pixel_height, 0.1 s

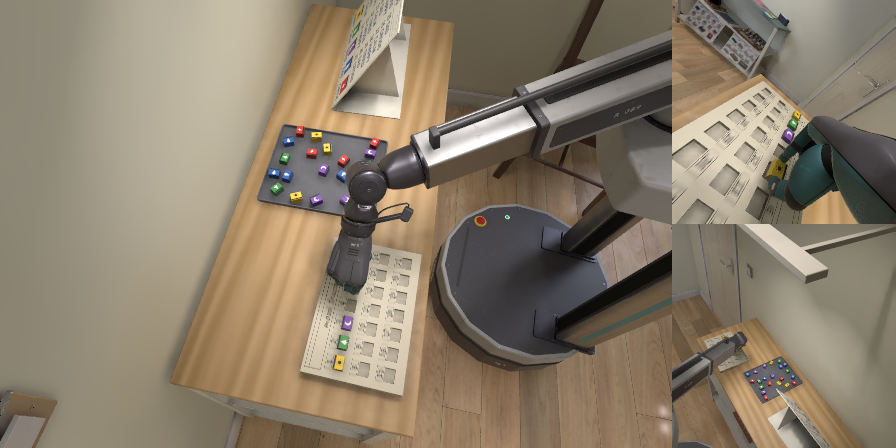R 50 807 313, -1 100 -1, -21 -1 -98, 5, tips 15 28 122, 16 64 122, 7 33 70, -8 29 64, -17 31 56. Base. Camera 855, 1 87 49, 100 -1 0

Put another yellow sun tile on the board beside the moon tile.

R354282045497499501495t501515495i502487497m500500500r500500499l500499501 B500500500
